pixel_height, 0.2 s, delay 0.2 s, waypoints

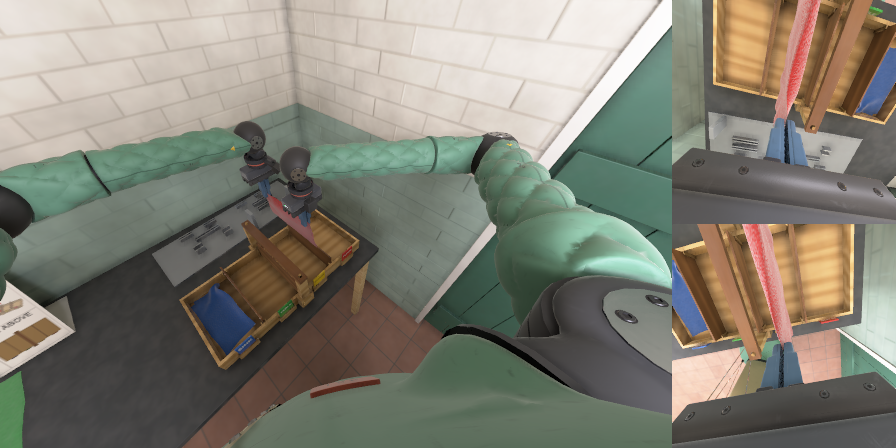R -96 527 475, -1 100 0, 68 1 73, 3. L -250 529 615, 0 100 0, -68 0 -73, 3. Base. Head -20 48. Camera 863, 0 75 66, 100 0 0

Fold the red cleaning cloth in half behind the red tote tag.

R304221337500501499502 L264192334500500499502 B500500496
